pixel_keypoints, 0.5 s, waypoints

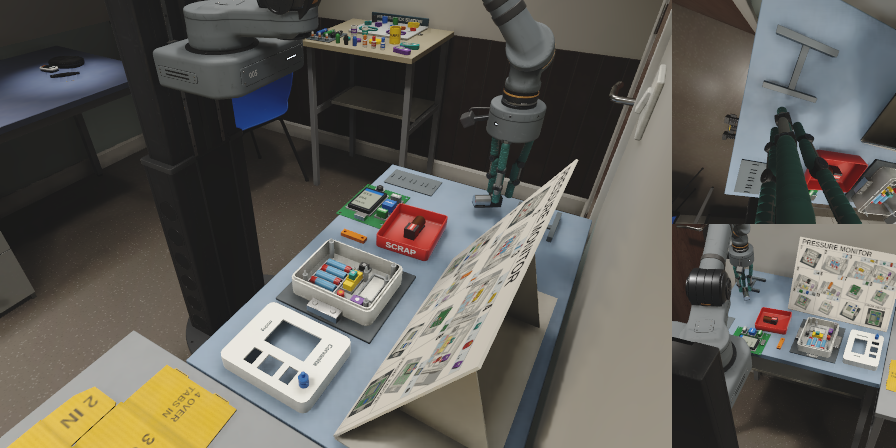R 350 -70 980, 3 80 60, 48 51 -71, 28. Base. Camera 588, -1 -80 -60

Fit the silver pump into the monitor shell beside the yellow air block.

R672344457656422454664431466 B500500500
